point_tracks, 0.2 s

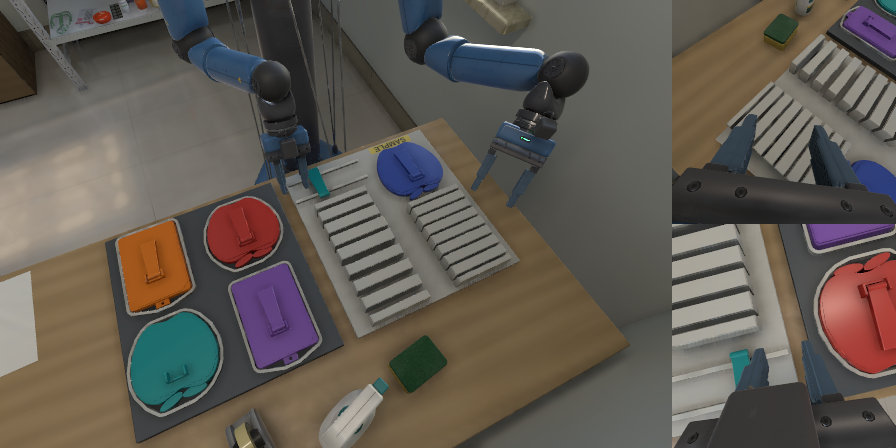R -95 -89 813, 14 85 51, -94 28 -21, 40. L 304 -61 689, -36 86 36, -83 -47 29, 60. Base. Camera 741, 0 -49 -87
0: (282.0, 132.1, 0.752)
1: (305.9, 180.4, 0.820)
2: (280.5, 187.1, 0.807)
10: (527.6, 132.0, 0.646)
11: (473.4, 182.2, 0.700)
12: (513.2, 200.7, 0.677)
base: (0.000, 0.000, 0.000)

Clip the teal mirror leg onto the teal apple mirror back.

0: (296.7, 124.2, 0.778)
1: (321.9, 170.5, 0.843)
2: (298.0, 178.6, 0.831)
10: (527.6, 132.1, 0.646)
11: (473.4, 182.3, 0.700)
12: (513.2, 200.8, 0.677)
